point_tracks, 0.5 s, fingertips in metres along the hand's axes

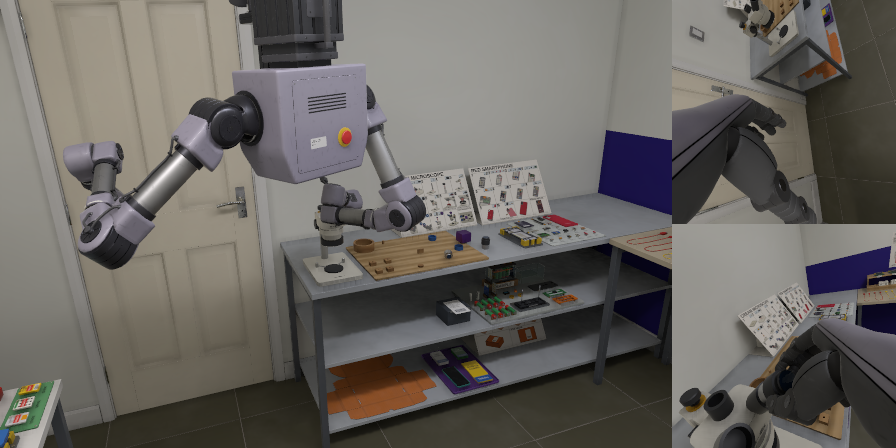R 34 -71 1855, -22 36 90, 89 -30 34, 29, tips 15 24 125, 22 68 125, 5 69 125, -12 43 55, -28 40 51. L -638 4 1381, -38 85 36, -61 7 -79, 96, tips 15 12 123, 26 -106 124, 5 -106 125, -16 -106 122, -40 -102 103. Base. Camera 1639, -5 -94 -33
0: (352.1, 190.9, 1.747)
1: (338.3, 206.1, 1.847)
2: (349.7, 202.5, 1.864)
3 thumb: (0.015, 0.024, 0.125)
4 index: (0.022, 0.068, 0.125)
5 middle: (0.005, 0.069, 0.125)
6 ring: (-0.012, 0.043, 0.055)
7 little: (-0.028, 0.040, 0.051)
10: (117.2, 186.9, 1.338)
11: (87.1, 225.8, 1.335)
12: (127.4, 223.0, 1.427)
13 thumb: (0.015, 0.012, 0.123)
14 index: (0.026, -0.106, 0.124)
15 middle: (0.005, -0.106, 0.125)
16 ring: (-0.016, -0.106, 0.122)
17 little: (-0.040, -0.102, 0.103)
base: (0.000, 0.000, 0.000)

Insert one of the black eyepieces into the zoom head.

0: (351.7, 189.8, 1.752)
1: (340.1, 205.9, 1.853)
2: (348.0, 203.4, 1.864)
3 thumb: (0.019, 0.054, 0.115)
4 index: (0.021, 0.052, 0.121)
5 middle: (0.005, 0.055, 0.120)
6 ring: (-0.012, 0.042, 0.056)
7 little: (-0.027, 0.039, 0.051)
10: (117.2, 186.9, 1.338)
11: (87.2, 225.9, 1.336)
12: (127.4, 223.1, 1.427)
14 index: (0.025, -0.106, 0.124)
16 ring: (-0.017, -0.106, 0.122)
17 little: (-0.040, -0.103, 0.103)
